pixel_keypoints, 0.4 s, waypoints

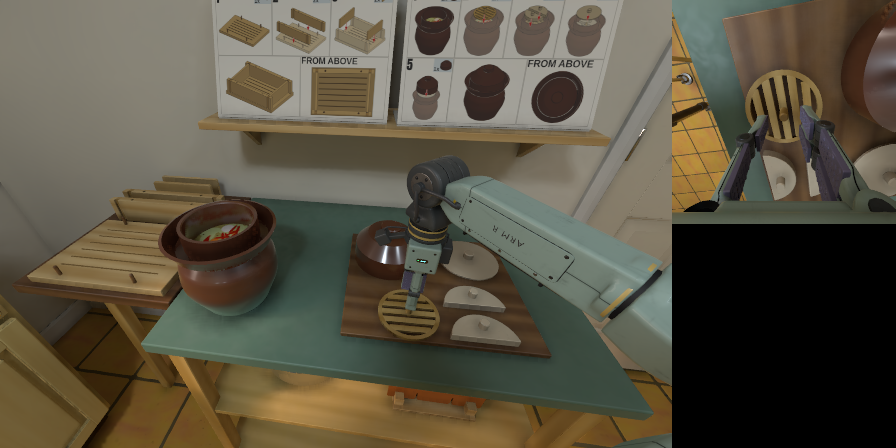R 154 137 568, 0 82 57, 28 -54 79, 40. Base. Camera 515, 0 -82 -57

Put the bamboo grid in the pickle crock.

R583548527572631524574598523 B500500500
